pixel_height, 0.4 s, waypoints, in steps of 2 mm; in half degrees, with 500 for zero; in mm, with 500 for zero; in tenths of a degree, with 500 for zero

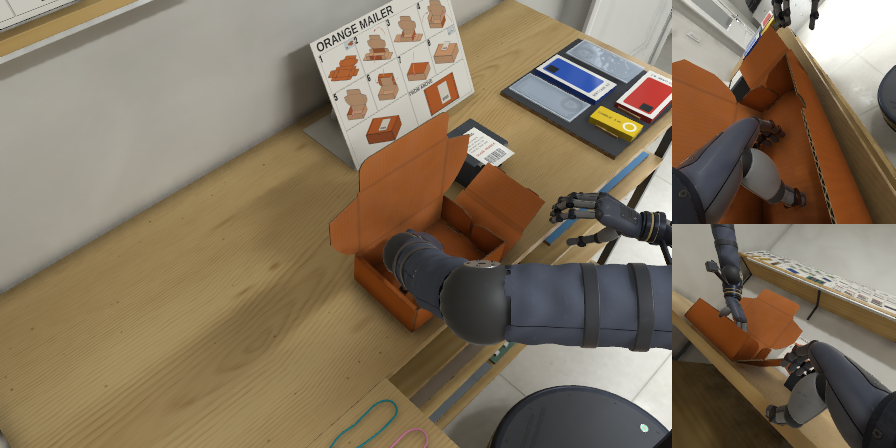R 457 959 797, -75 62 21, -60 -78 16, 61, tips 15 8 124, 21 85 125, 4 85 125, -12 86 122, -27 88 109. L 154 988 707, -14 98 12, -58 1 -81, 86, tips 15 4 124, 21 -98 125, 4 -96 125, -13 -97 122, -27 -94 107. Base. Camera 1855, 0 76 65, 100 0 0

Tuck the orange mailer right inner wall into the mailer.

R554224445500500499501t500499500m500500500r500500500 L415278427501501499486t503490501i501505501m500500500r500500500l499496498 B500500500
